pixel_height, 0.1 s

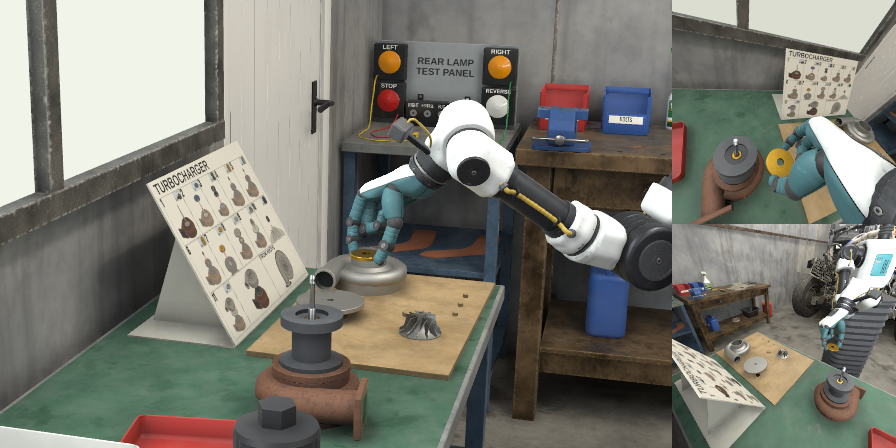R 51 431 1535, -27 94 -22, -64 0 77, 26, tips 15 18 125, 15 72 125, 7 45 63, -11 42 56, -22 42 51. Base. Camera 655, 0 25 97, 100 -2 0

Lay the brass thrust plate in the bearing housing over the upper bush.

R365249224500500500485t501510498i501490498m500500500r501500500l500500500 B508471534
